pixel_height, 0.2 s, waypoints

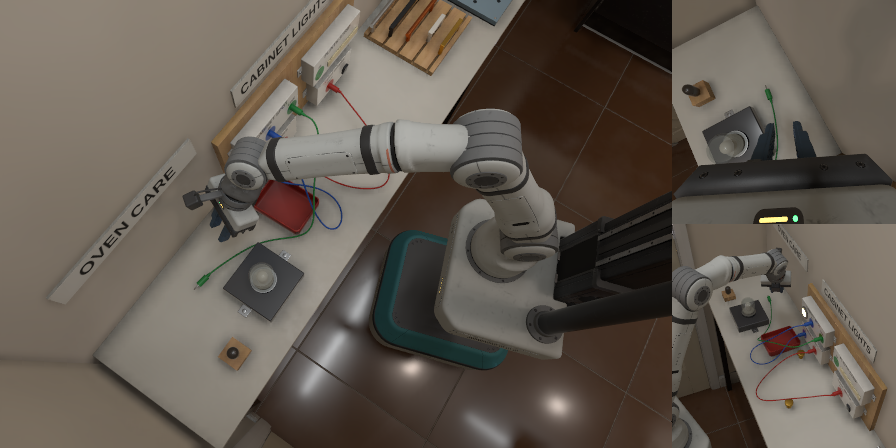R -180 899 278, -36 90 -24, -55 0 84, 26. Base. Camera 1036, 6 95 31, 100 -6 0

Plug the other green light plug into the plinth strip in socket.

R207246118500482500500 B500500500
